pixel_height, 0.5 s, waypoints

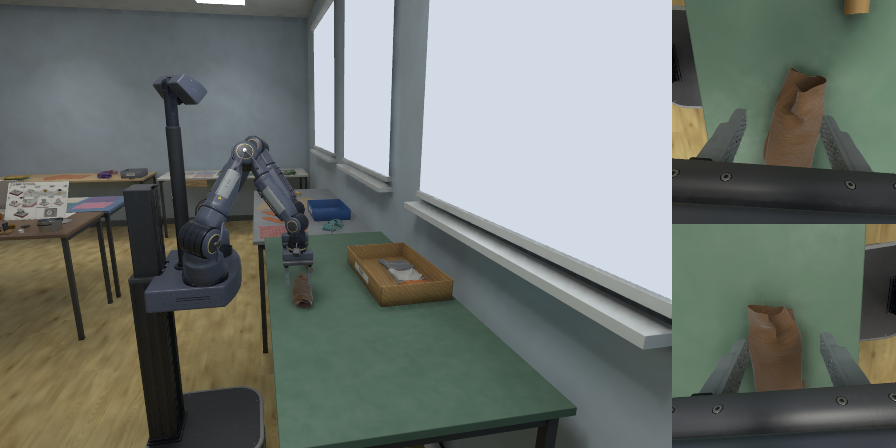R -141 589 1420, 0 100 0, -99 0 -14, 68. L -174 589 1657, 0 100 0, 99 0 15, 71. Base. Camera 688, 0 25 97, 100 0 0

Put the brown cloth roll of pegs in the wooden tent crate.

R303293049500502500512 L300270050500503500511 B500500500
